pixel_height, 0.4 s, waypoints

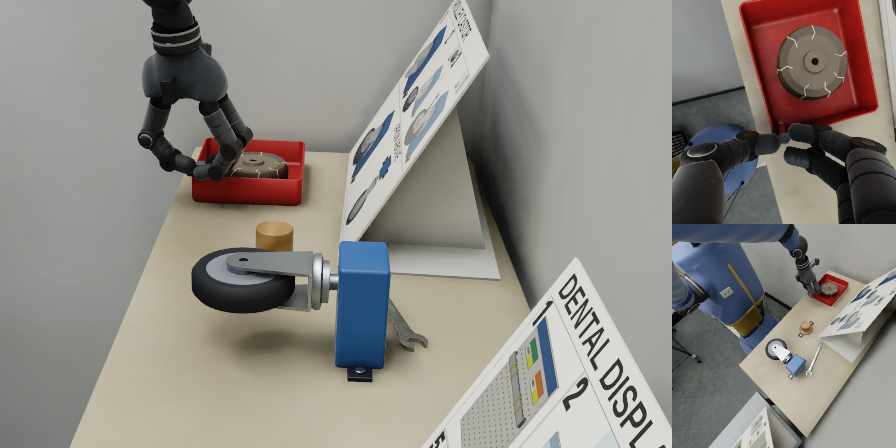R -163 448 1217, 12 98 14, 95 -7 -31, 5, tips 0 -16 159, 15 14 161, -15 11 160. Base. Camera 494, 2 39 92, 100 -4 0

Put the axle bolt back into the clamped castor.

R199172046500500500495t500502498i500498499m500499499 B500500500
